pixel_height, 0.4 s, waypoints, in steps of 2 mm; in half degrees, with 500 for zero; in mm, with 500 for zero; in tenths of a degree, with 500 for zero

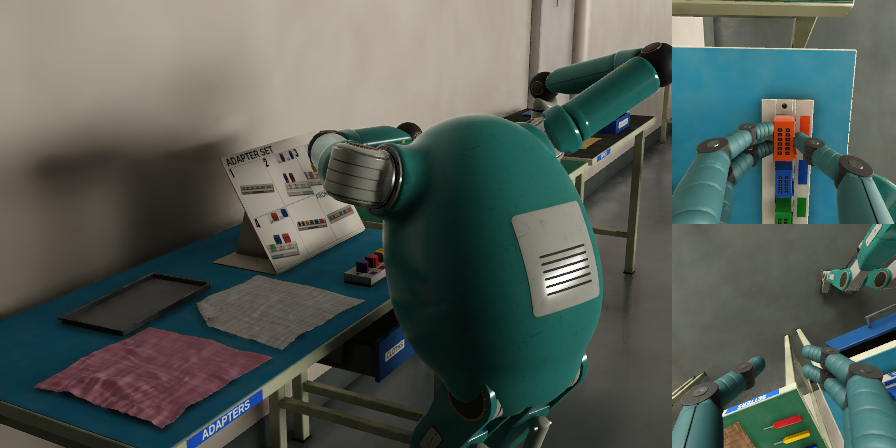R 500 501 2093, 0 100 -1, -80 0 -60, 40, tips 0 -29 145, 12 28 146, -12 28 146. L 188 613 2115, 8 99 13, 84 1 -55, 18, tips 0 17 145, 12 -18 146, -12 -17 146. Base. Camera 1481, 0 28 96, 100 2 0

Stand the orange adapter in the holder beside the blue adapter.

R539180490500500500499t500500500i500500500m500500500 L413227429500500500485t500492497i500505498m500507498
